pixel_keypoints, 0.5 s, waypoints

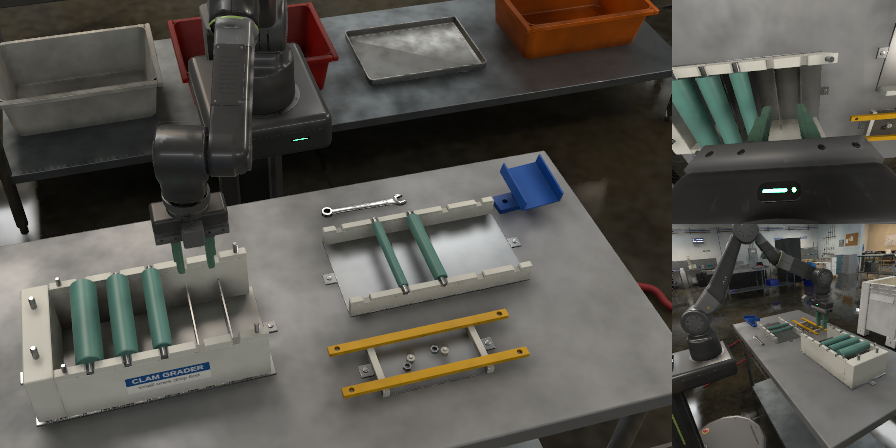R -221 59 1355, -2 71 71, 96 -17 20, 36. Base. Camera 1167, 2 -71 -70

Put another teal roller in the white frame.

R472427550456511547489503547 B500500500
